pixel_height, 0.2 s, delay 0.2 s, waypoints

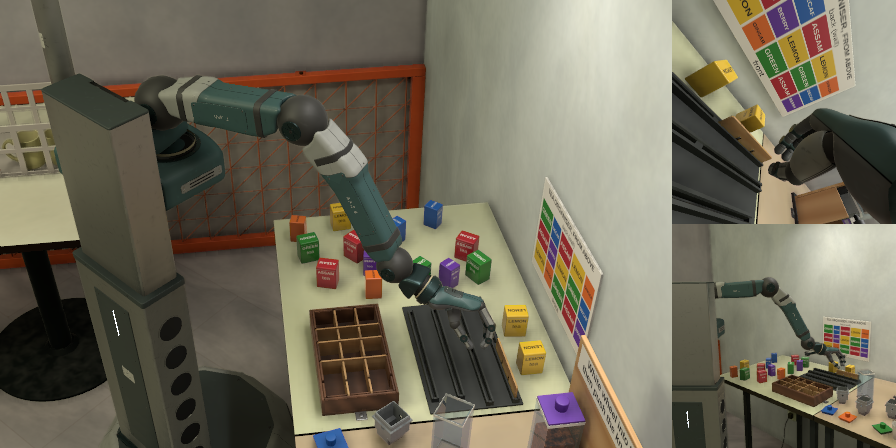R 273 1252 1242, 30 86 -42, 93 -36 -9, 13, tips 15 32 125, 21 61 125, 4 61 125. Base. Camera 1356, -1 60 80, 100 2 0

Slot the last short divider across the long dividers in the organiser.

R505347082473482502501t500499500i500500500m500500500 B500500500
